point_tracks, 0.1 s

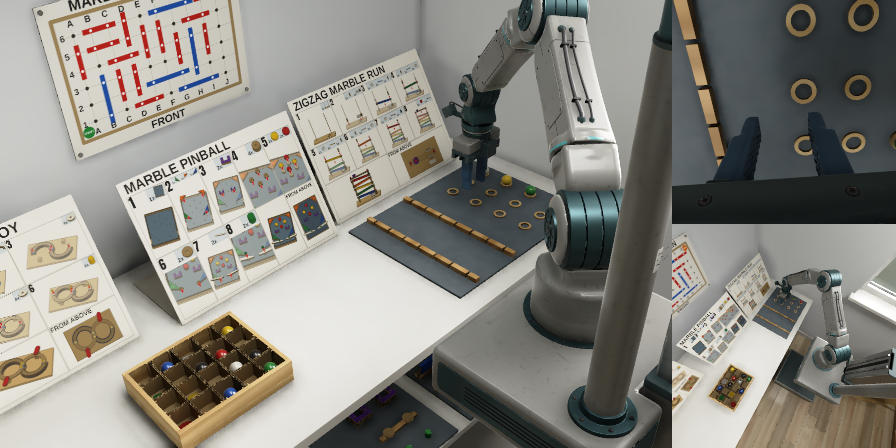R 314 -100 1701, 5 83 56, 74 -41 54, 38. Base. Camera 1741, -6 -82 -57
0: (475.8, 131.9, 1.633)
1: (464.5, 183.9, 1.685)
2: (480.8, 174.3, 1.716)
base: (0.000, 0.000, 0.000)

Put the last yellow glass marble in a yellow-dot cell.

0: (489.9, 123.5, 1.664)
1: (478.4, 174.7, 1.716)
2: (494.2, 165.4, 1.747)
